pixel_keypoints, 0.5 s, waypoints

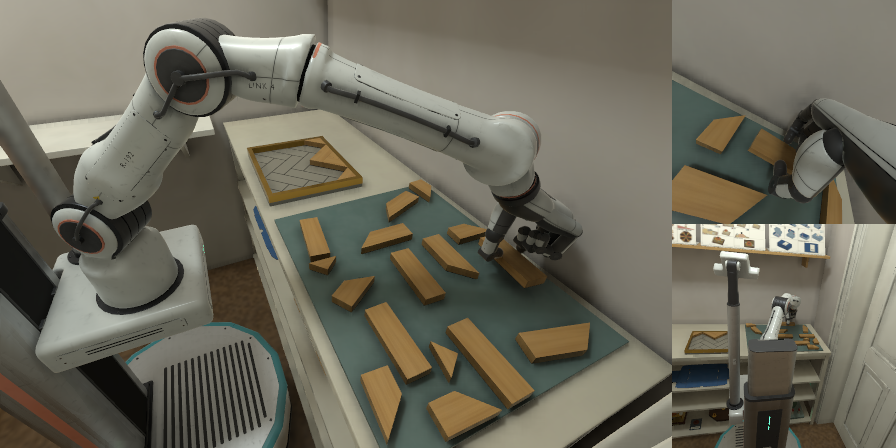R 350 64 627, 0 79 61, 96 -17 21, 21, tips 24 37 155, 25 95 157, 9 62 94, -14 60 84, -31 58 76. Base. Camera 1326, 0 -79 -61

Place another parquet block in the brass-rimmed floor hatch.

R685457523658531522669528518t501514495i501487495m500501496r500501498l501501497 B500500500
